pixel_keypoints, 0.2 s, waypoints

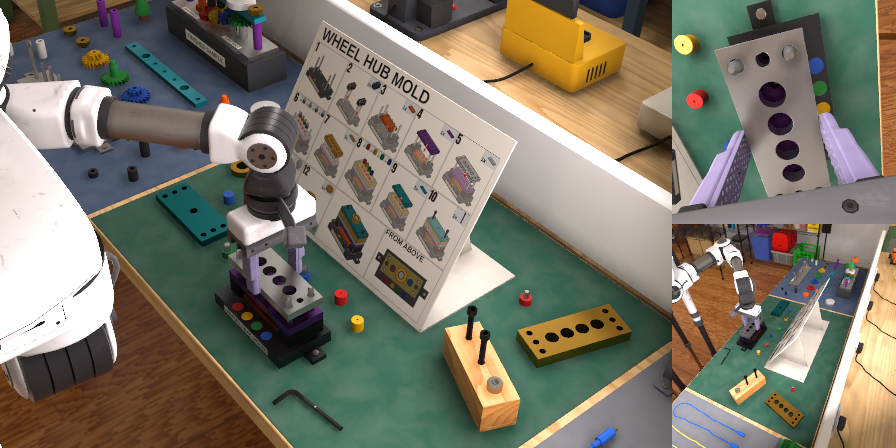R -85 68 1318, -1 77 64, -80 38 -46, 58. Base. Camera 1861, 0 -77 -64

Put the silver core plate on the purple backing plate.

R435483507458569505418599509 B500500500
